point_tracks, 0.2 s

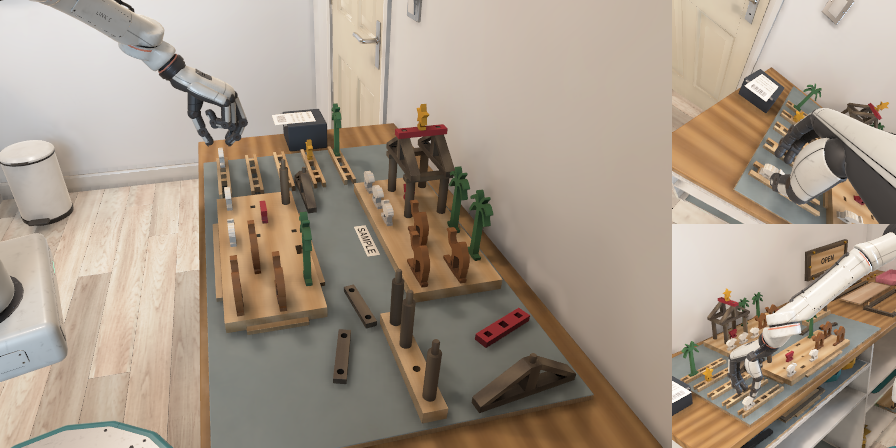R -294 -218 1318, 1 84 55, 98 -13 18, 27, tips 21 42 177, 34 91 178, 9 91 178, -14 57 94, -30 56 84. Base. Camera 630, -1 -84 -54
0: (211.3, 89.6, 1.253)
1: (208.2, 137.1, 1.314)
2: (227.4, 135.3, 1.323)
3: (0.021, 0.042, 0.177)
4: (0.034, 0.091, 0.178)
5: (0.009, 0.091, 0.178)
6: (-0.014, 0.057, 0.094)
7: (-0.030, 0.056, 0.084)
base: (0.000, 0.000, 0.000)

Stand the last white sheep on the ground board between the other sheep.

0: (211.8, 95.9, 1.260)
1: (208.8, 143.0, 1.321)
2: (227.8, 141.1, 1.330)
3: (0.021, 0.043, 0.177)
5: (0.009, 0.090, 0.178)
6: (-0.014, 0.058, 0.094)
